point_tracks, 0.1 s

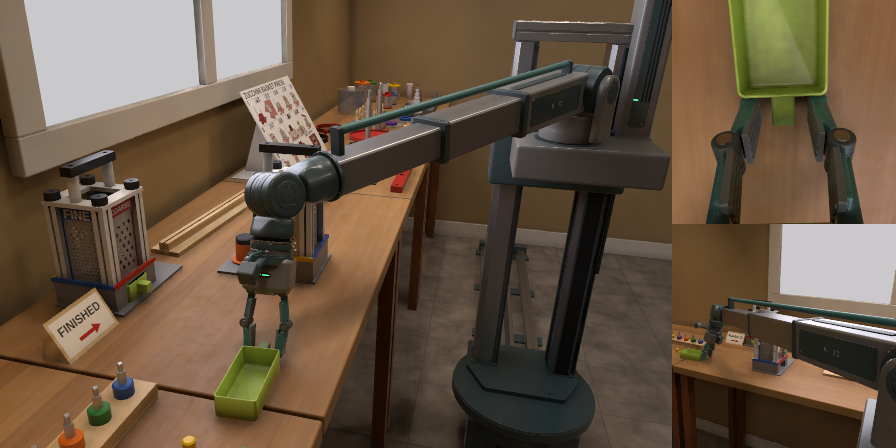R -108 183 836, -7 100 3, -98 -8 16, 35. Base. Camera 508, 2 -93 -37
0: (269.1, 265.1, 0.832)
1: (281.5, 346.1, 0.832)
2: (246.2, 342.0, 0.841)
base: (0.000, 0.000, 0.000)

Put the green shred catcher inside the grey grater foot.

0: (269.0, 265.1, 0.832)
1: (273.0, 345.0, 0.834)
2: (254.4, 342.9, 0.839)
